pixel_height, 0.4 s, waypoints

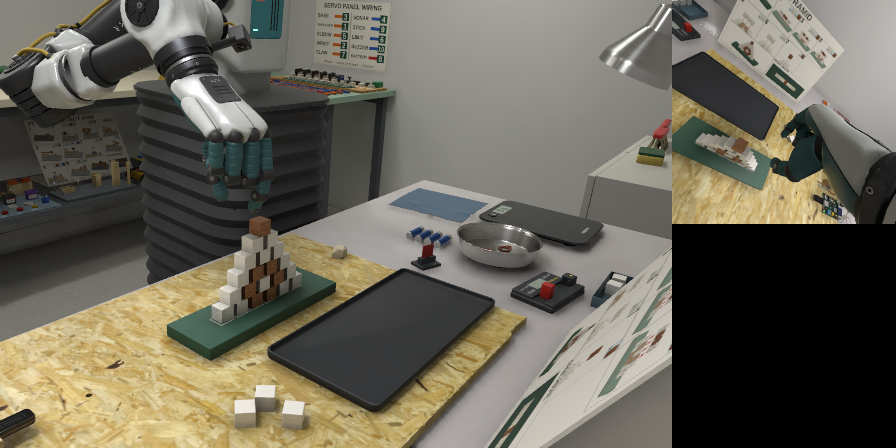R -102 206 628, 0 100 0, 79 0 -61, 23, tips 15 21 124, 15 73 125, 6 44 73, -9 41 64, -22 40 56. Base. Camera 399, 2 35 94, 100 -6 0

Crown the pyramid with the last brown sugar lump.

R203202204500500500499t500500500i500500500m500500500r500500501l501499504 B500500500
